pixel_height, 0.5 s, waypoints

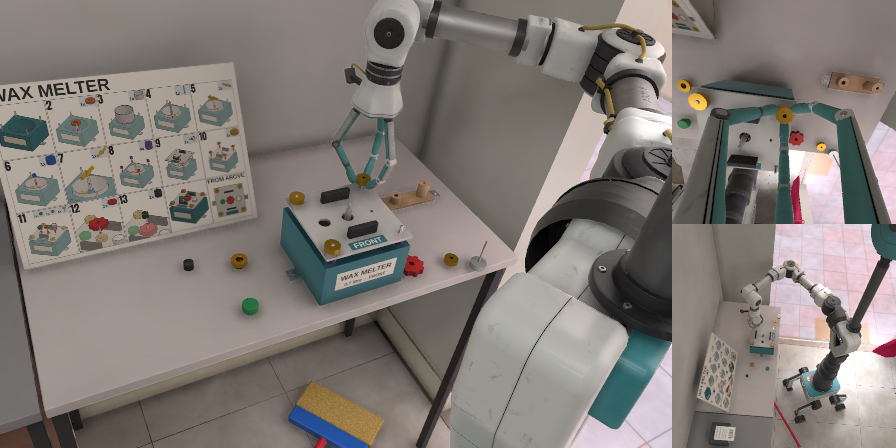R 131 619 888, 0 100 0, 99 0 11, 23, tips 0 -17 199, 16 9 199, -16 10 199. Base. Camera 753, 8 64 77, 99 -13 0

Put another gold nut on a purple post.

R362180128500500500504t500498500i502502500m498501500
